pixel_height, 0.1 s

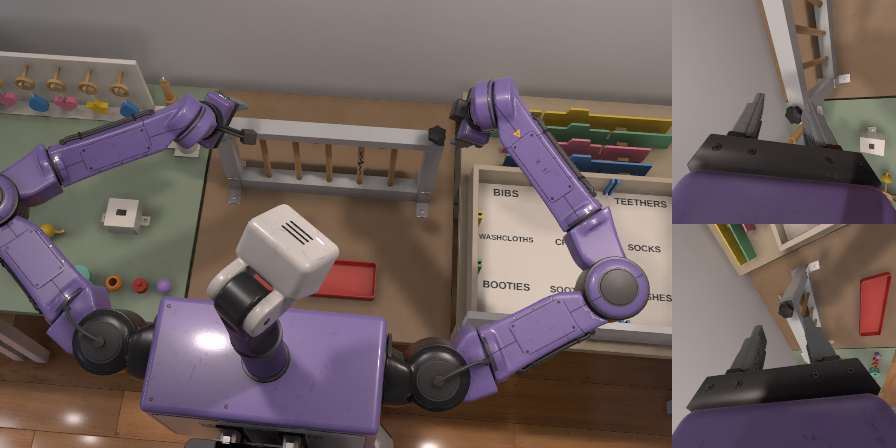R 230 1237 725, -10 93 35, -30 31 -90, 54. L -209 1295 777, 24 82 52, -48 56 -67, 54. Base. Camera 1648, -1 92 39, 100 1 0

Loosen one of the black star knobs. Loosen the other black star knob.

R447121370471559506500 L220109349466536533500 B500500500
